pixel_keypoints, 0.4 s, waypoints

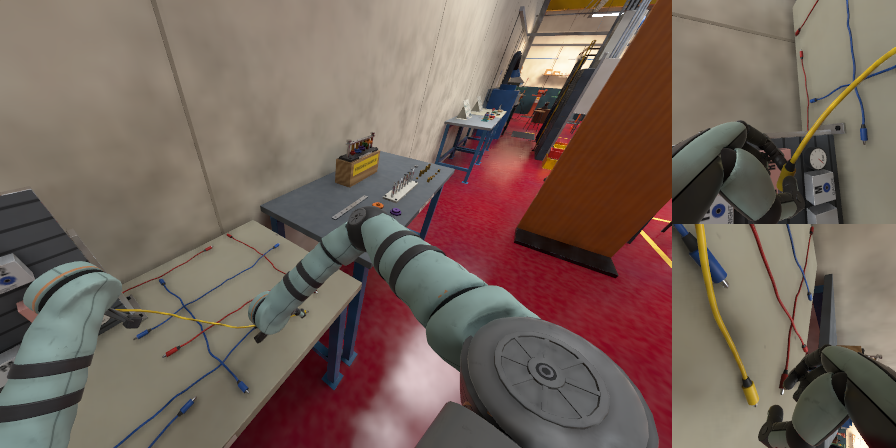R -100 252 684, 50 58 64, -33 -55 77, 12, tips 15 22 90, 14 57 91, 5 36 62. L -495 183 458, -59 75 31, 31 56 -77, 3, tips 15 -28 90, 16 -48 92, 6 -38 52. Base. Head -38 31. Camera 639, 5 -82 -57

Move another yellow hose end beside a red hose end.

R440612533467637536465628525t500501500i500499500m500500500 L275572500257637505261626495t501493497i501508496m500500501
